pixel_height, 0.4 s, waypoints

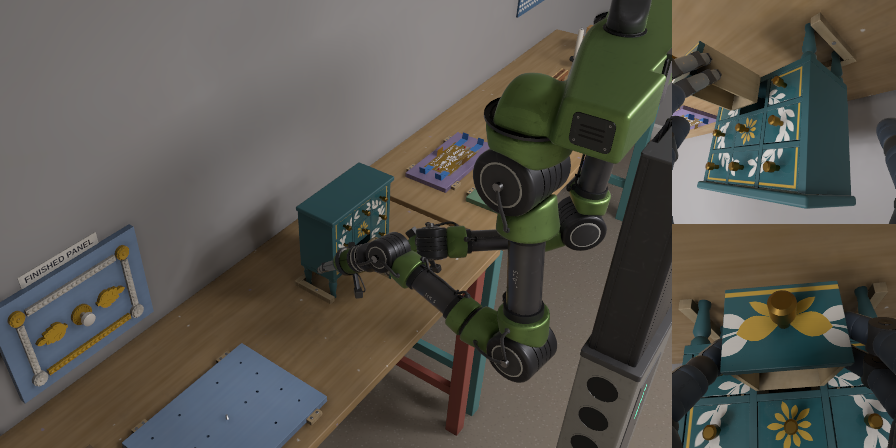R 133 1253 1485, -52 76 40, -61 0 -79, 65, tips 0 -40 145, 12 42 147, -12 42 146. L 14 1157 1342, -4 74 67, -100 2 -8, 126, tips 0 72 145, 12 -71 147, -12 -71 147. Base. Camera 1375, -1 61 80, 100 2 0

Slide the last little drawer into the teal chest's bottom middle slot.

R383253122500500500485t500524495i500479497m500478497 L349266218500500500501t500500500i500499500m500500500 B500500500
